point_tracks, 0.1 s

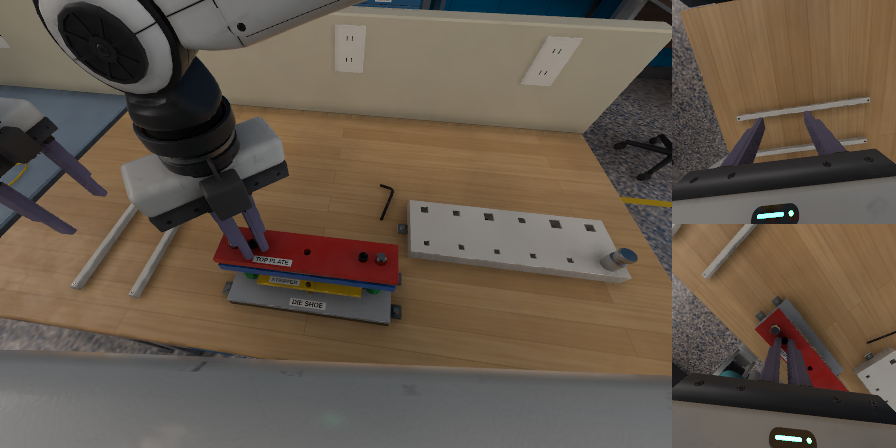R -116 29 361, -1 56 83, 83 -46 31, 11. L -449 -28 454, 0 56 83, 14 -82 55, 73. Camera 450, 0 -56 -83
0: (221.0, 185.5, 0.261)
1: (241.4, 249.2, 0.356)
2: (262.3, 238.4, 0.365)
10: (7.5, 153.9, 0.354)
11: (96.7, 187.3, 0.479)
12: (60.4, 229.1, 0.428)

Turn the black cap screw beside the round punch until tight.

0: (222.1, 184.7, 0.261)
1: (237.1, 251.1, 0.354)
2: (268.0, 235.1, 0.368)
10: (7.7, 153.8, 0.354)
11: (96.9, 187.3, 0.479)
12: (60.5, 229.1, 0.428)
